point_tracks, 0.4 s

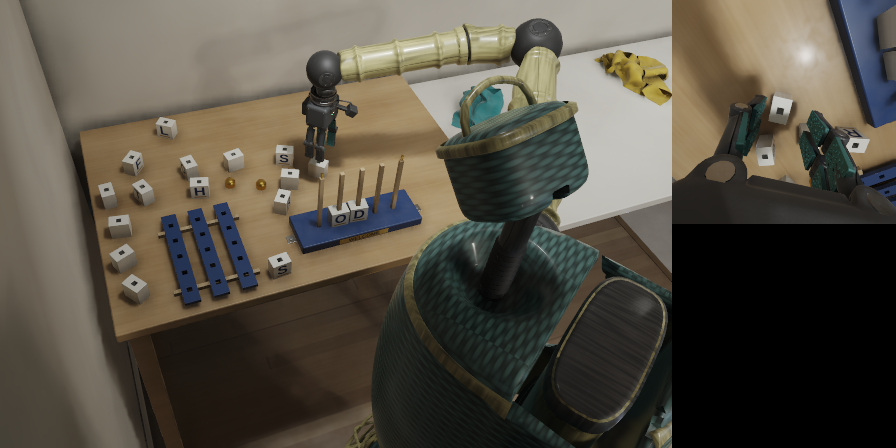R -40 -201 1613, -6 67 74, -41 66 -63, 56. Base. Camera 1178, 6 -66 -75
0: (321.6, 107.4, 1.524)
1: (325.5, 136.4, 1.637)
2: (313.1, 153.5, 1.589)
base: (0.000, 0.000, 0.000)

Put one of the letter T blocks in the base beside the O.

0: (320.8, 111.9, 1.538)
1: (323.8, 139.9, 1.652)
2: (312.8, 157.5, 1.603)
